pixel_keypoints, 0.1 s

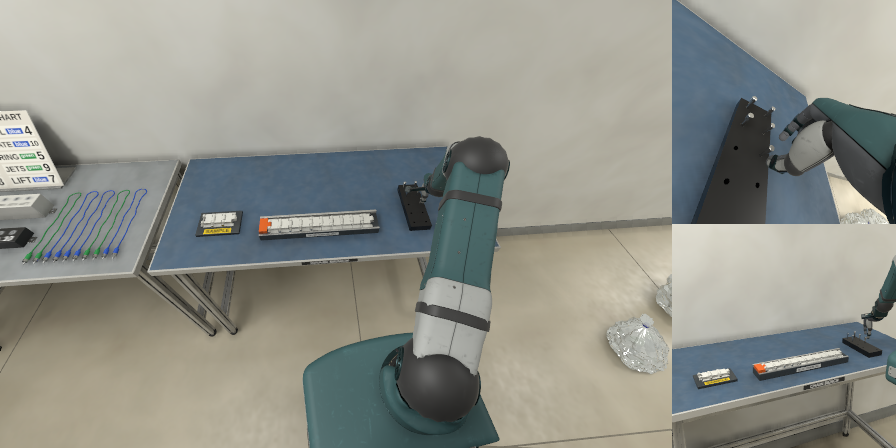R 336 -109 1063, 4 51 86, 29 -83 48, 17, tips 15 24 125, 15 70 125, 6 43 74. Base. Camera 1713, 0 -61 -79

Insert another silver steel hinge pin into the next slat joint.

R592429514584463515585456510t500507500i500495500m500500500 B500500500
